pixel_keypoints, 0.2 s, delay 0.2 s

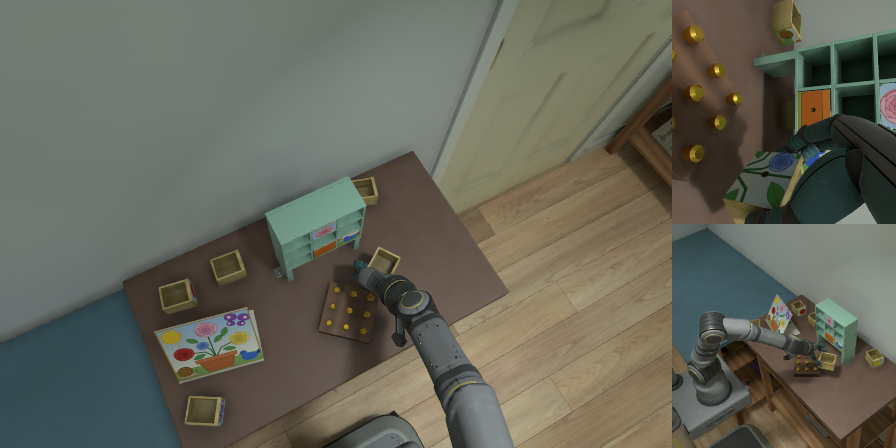R 87 108 1044, 24 -5 97, -88 -43 19, 48, tips 13 9 105, 20 69 105, 5 69 105. Base. Camera 1098, 2 -41 -91

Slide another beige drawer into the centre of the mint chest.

R525596450529571466504575450t501521497i499490499m500489498 B500500500
